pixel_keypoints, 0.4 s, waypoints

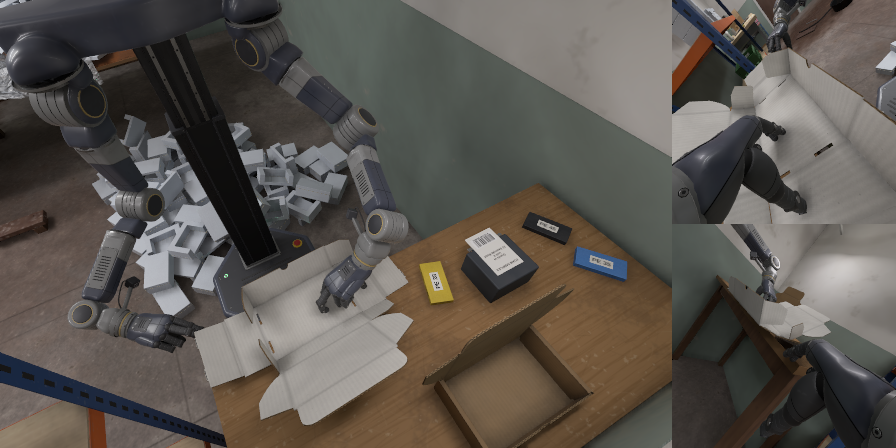R -358 282 869, 66 54 52, 73 -29 -61, 96, tips 15 -12 123, 23 105 125, 6 106 126, -10 40 66, -22 39 60. L 16 176 859, 8 65 76, 87 -41 26, 96, tips 13 12 123, 23 -101 126, 4 -98 124, -10 -40 65, -21 -39 58. Base. Camera 1643, -8 -60 -79

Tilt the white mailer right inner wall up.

R305631430338664444366655454t500500500i500502500m501501499r500500501l500500500 L501569515523592513486621518t503495502i501499500m502497501r500500500l500500500 B500500500
